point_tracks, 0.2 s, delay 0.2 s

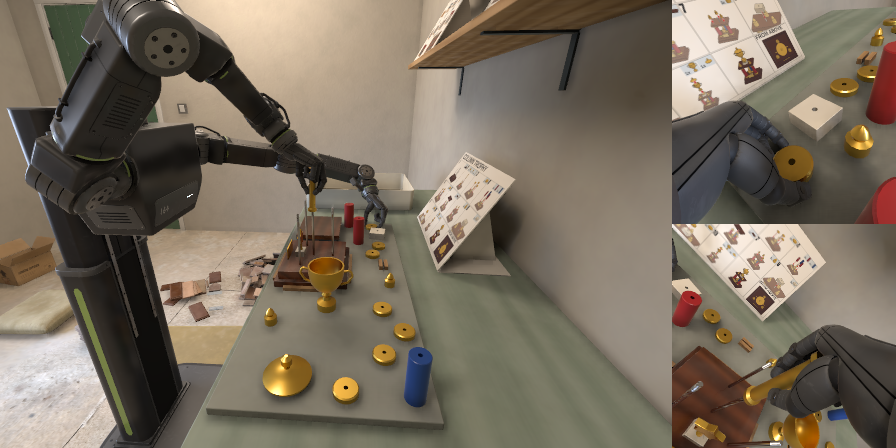R -59 -84 757, 5 95 30, 100 -2 -9, 7, tips 12 29 104, 19 49 105, 4 48 105, -9 36 46, -18 35 42. L 131 6 1089, -28 96 -6, -83 -21 52, 28, tips 13 -9 105, 13 -62 105, 5 -37 63, -8 -34 56, -18 -33 50. Base. Camera 440, 0 -93 -37
0: (307.5, 138.7, 0.721)
1: (305.6, 189.3, 0.758)
2: (316.5, 188.9, 0.756)
3: (0.012, 0.029, 0.104)
4: (0.019, 0.049, 0.105)
5: (0.004, 0.048, 0.105)
6: (-0.009, 0.036, 0.046)
7: (-0.018, 0.035, 0.042)
10: (381.1, 192.4, 1.097)
11: (366.1, 223.2, 1.102)
12: (378.1, 226.0, 1.077)
13: (0.013, -0.009, 0.105)
14: (0.013, -0.062, 0.105)
15: (0.005, -0.037, 0.063)
16: (-0.008, -0.034, 0.056)
17: (-0.018, -0.033, 0.050)
base: (0.000, 0.000, 0.000)

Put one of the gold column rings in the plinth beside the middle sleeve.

0: (306.2, 157.4, 0.711)
1: (307.4, 204.2, 0.771)
2: (315.2, 204.0, 0.769)
3: (0.013, 0.036, 0.102)
4: (0.018, 0.044, 0.103)
5: (0.005, 0.044, 0.103)
6: (-0.009, 0.037, 0.046)
10: (381.0, 192.5, 1.097)
11: (368.1, 223.8, 1.098)
12: (375.9, 225.6, 1.082)
13: (0.013, -0.016, 0.105)
14: (0.014, -0.056, 0.105)
15: (0.005, -0.037, 0.062)
16: (-0.008, -0.034, 0.055)
17: (-0.018, -0.033, 0.049)
